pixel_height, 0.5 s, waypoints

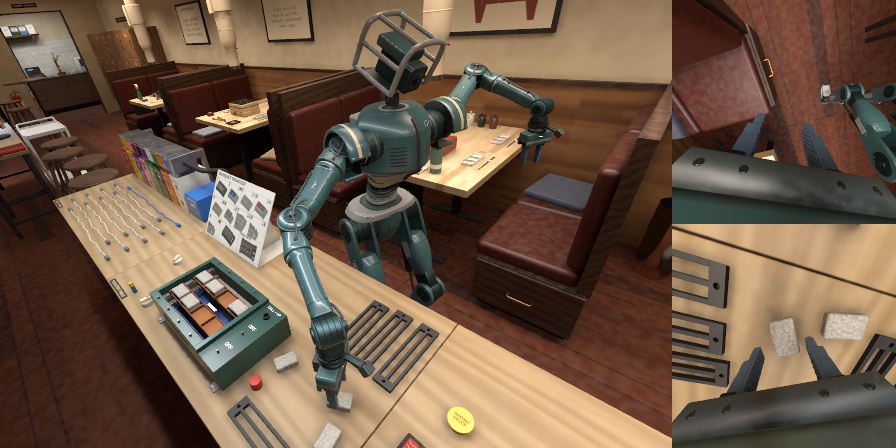R -66 757 454, 1 100 -1, -28 0 -96, 58. L 723 575 1255, 0 100 1, -96 0 -29, 52. Base. Camera 814, -5 54 84, 100 9 0

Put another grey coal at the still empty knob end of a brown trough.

R338396026501499501500 L528160240 B500500500
